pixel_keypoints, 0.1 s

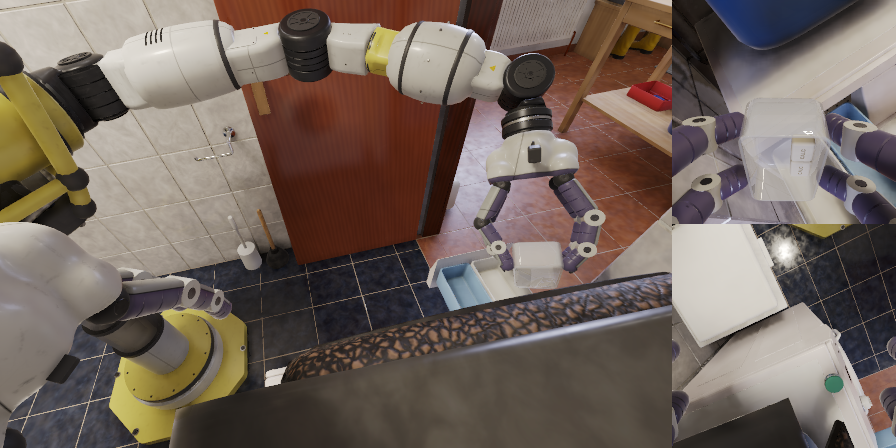R -201 186 313, 8 65 75, 22 -75 63, 202, tips 29 -117 235, 29 116 235, -29 116 235, -29 -116 235. L 381 66 580, 5 100 -3, -87 6 48, 70, tips 29 48 234, 29 -48 234, -29 -48 234, -29 48 234. Camera 566, -8 -65 -75

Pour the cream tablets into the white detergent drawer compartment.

R213717500 L690459508674552495720550511t500490498i500516497m500516497r500484497
